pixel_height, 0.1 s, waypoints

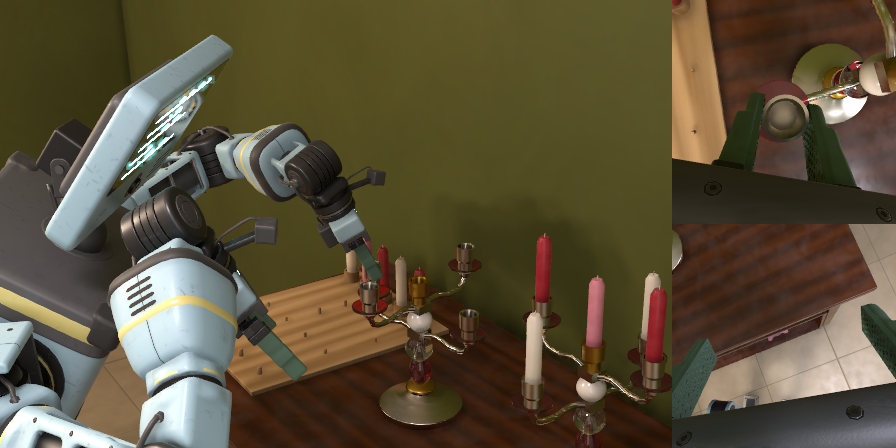R -92 574 1076, 54 82 20, 34 0 -94, 110. L 31 703 1578, 43 90 9, 18 1 -98, 30. Base. Camera 928, -2 37 93, 100 4 0

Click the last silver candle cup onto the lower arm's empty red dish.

R277343354500501500500 L372272216499501500490 B500500500
